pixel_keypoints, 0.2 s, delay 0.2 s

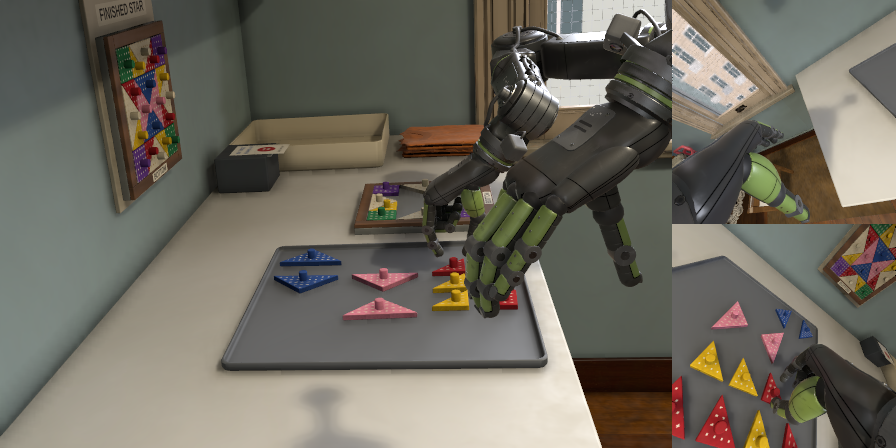R 169 35 1134, 8 94 33, -98 0 22, 14, tips 15 27 125, 15 67 126, 6 44 74, -9 40 66, -21 39 59. L 168 43 599, 8 94 33, 99 -11 8, 96, tips 15 12 123, 21 -106 124, 4 -106 125, -13 -107 122, -28 -104 102. Base. Camera 1223, -8 -94 -33

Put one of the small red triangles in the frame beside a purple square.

R612424503623542504606542502t500506500i500495500m500500500r500500500l500500500 L719354500789570500643596500
